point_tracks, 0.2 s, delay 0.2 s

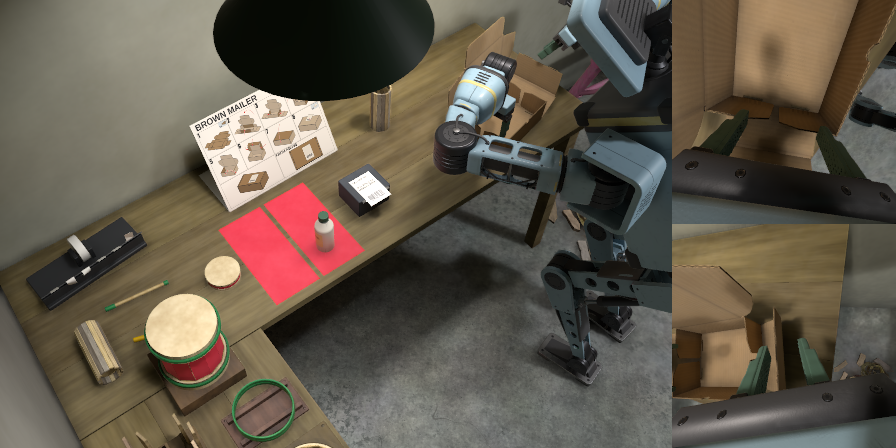R 606 -499 2064, -50 36 79, 56 -57 61, 36. L 420 -271 1981, 3 59 81, 74 53 -42, 88. Base. Camera 1531, -3 -59 -81
0: (576.8, 26.3, 1.970)
1: (541.2, 54.2, 2.047)
2: (548.6, 46.0, 2.081)
10: (493.0, 93.4, 1.884)
11: (503.0, 134.4, 1.958)
12: (470.8, 116.1, 2.003)
base: (0.000, 0.000, 0.000)

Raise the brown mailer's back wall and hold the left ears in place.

0: (577.0, 23.8, 1.985)
1: (540.1, 48.6, 2.065)
2: (549.6, 42.5, 2.098)
10: (492.7, 94.9, 1.888)
11: (502.6, 135.8, 1.963)
12: (470.5, 117.5, 2.007)
